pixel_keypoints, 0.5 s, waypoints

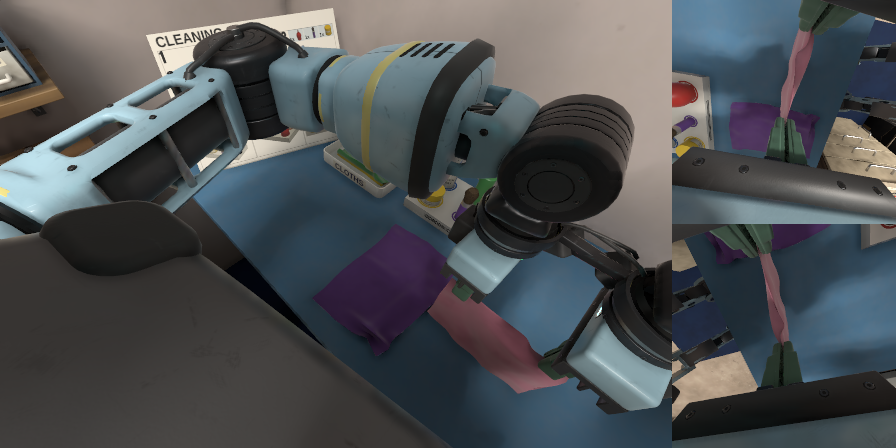R 241 153 321, 0 61 79, 76 -52 40, 2. L 166 82 376, 1 62 79, -76 52 -40, 2. Base. Head 36 52. Camera 482, 0 -62 -79

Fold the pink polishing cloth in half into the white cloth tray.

R722540566656631550664617544 L607427554577532543585522538 B500500500 E500500
